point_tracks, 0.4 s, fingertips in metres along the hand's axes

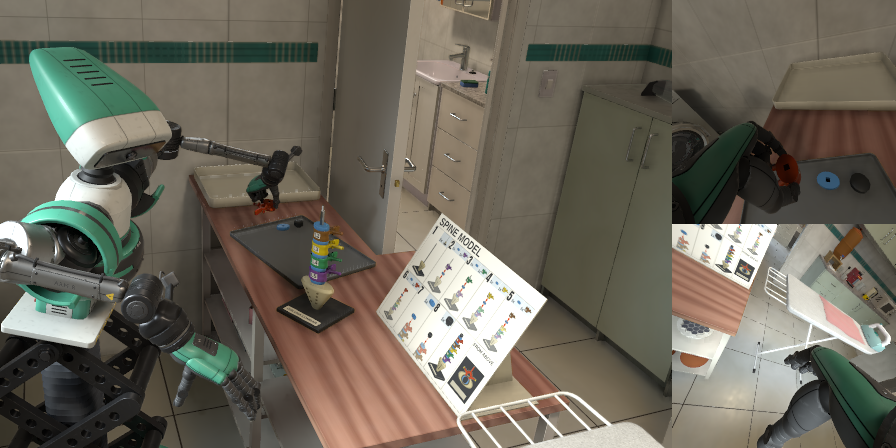R -193 285 1108, -7 91 41, 100 6 4, 96, tips 15 -12 123, 21 106 124, 4 106 125, -13 107 122, -28 104 102. L -210 -67 2154, 15 73 66, 81 30 -51, 24, tips 15 -20 124, 15 -73 125, 7 -45 63, -10 -42 56, -22 -42 51. Base. Camera 958, 7 -91 -41
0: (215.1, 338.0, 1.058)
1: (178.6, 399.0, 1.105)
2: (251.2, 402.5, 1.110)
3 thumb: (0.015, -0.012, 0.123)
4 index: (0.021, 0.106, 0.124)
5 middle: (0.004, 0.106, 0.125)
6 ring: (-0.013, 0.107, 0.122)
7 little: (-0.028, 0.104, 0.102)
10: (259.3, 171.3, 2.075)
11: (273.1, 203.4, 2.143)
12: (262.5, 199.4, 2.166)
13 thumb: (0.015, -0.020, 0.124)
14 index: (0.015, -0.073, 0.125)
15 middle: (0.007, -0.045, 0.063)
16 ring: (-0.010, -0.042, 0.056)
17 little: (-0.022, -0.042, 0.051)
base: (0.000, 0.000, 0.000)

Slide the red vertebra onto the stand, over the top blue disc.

0: (215.0, 338.1, 1.058)
1: (178.6, 399.1, 1.105)
2: (251.2, 402.6, 1.110)
10: (262.3, 170.7, 2.068)
11: (274.6, 202.5, 2.139)
12: (268.0, 199.8, 2.155)
13 thumb: (0.016, -0.037, 0.120)
14 index: (0.017, -0.055, 0.121)
16 ring: (-0.011, -0.043, 0.055)
17 little: (-0.021, -0.041, 0.051)
